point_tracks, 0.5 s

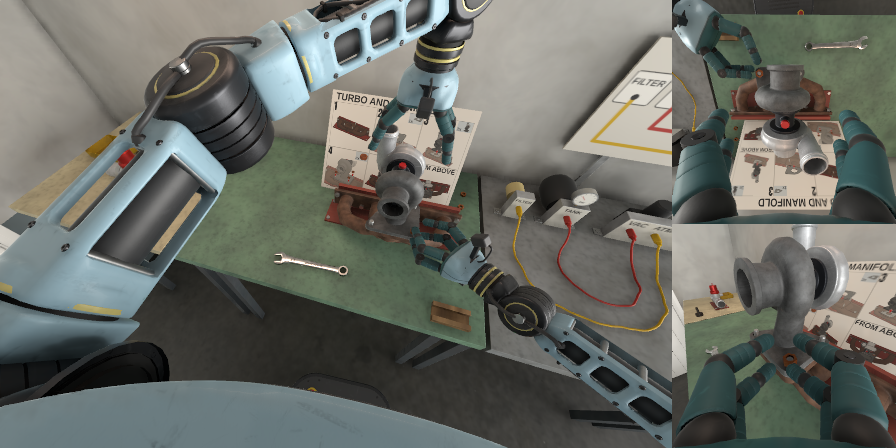R 187 20 546, -57 -55 61, 81 -47 34, 19, tips 19 -18 131, 19 17 131, -19 10 129, -19 -17 131. L 137 -146 456, 0 57 82, -96 -24 17, 112, tips 19 66 131, 19 -66 131, -19 -66 131, -19 66 131. Base. Head 11 54. Camera 633, 0 -59 -81
0: (470.3, 268.6, 0.473)
1: (414.5, 236.7, 0.540)
2: (426.8, 228.2, 0.553)
3: (0.019, -0.018, 0.131)
4: (0.019, 0.017, 0.131)
5: (-0.019, 0.010, 0.129)
6: (-0.019, -0.017, 0.131)
10: (430.4, 73.1, 0.358)
11: (374.4, 136.6, 0.467)
12: (447.1, 149.9, 0.445)
13: (0.019, 0.066, 0.131)
14: (0.019, -0.066, 0.131)
15: (-0.019, -0.066, 0.131)
16: (-0.019, 0.066, 0.131)
base: (0.000, 0.000, 0.000)
head: (0.200, 0.943)

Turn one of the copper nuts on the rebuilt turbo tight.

0: (473.9, 267.5, 0.475)
1: (417.8, 235.9, 0.541)
2: (430.0, 227.4, 0.555)
4: (0.019, 0.018, 0.131)
5: (-0.019, 0.017, 0.131)
10: (431.2, 73.2, 0.359)
11: (375.0, 136.6, 0.468)
12: (447.6, 150.0, 0.446)
15: (-0.019, -0.067, 0.131)
16: (-0.019, 0.067, 0.131)
